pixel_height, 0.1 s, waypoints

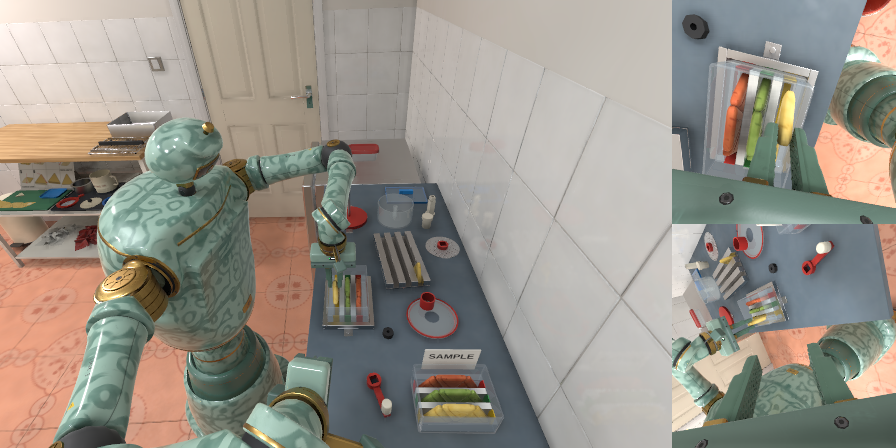R -40 483 261, 12 71 70, -14 71 -69, 46. L -27 663 635, 0 100 0, -100 0 2, 14. Base. Camera 790, -2 59 80, 100 4 0

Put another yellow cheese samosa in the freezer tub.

R321382306501500501500 L334288098500500500497 B500499500
